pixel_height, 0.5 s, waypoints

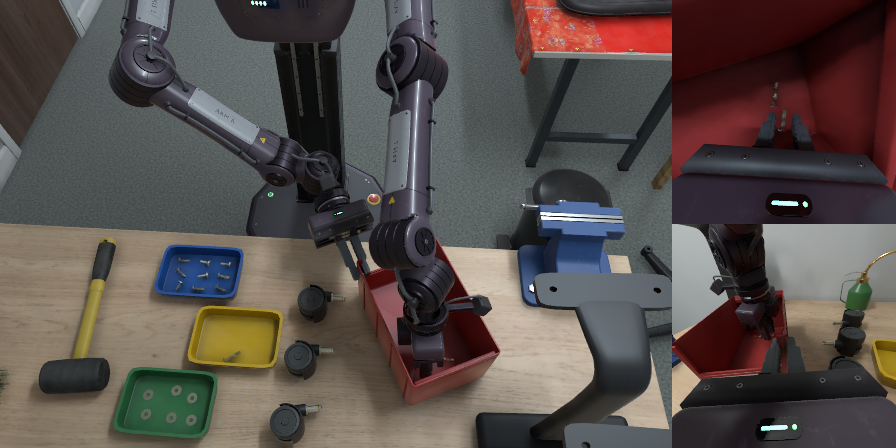R 8 836 451, 34 18 -92, -94 3 -35, 9. L 116 916 310, 6 97 -25, -2 -25 -97, 22. Camera 936, -3 83 55, 100 4 0

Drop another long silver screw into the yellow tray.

R359270100500499500499 L424364017499500501484
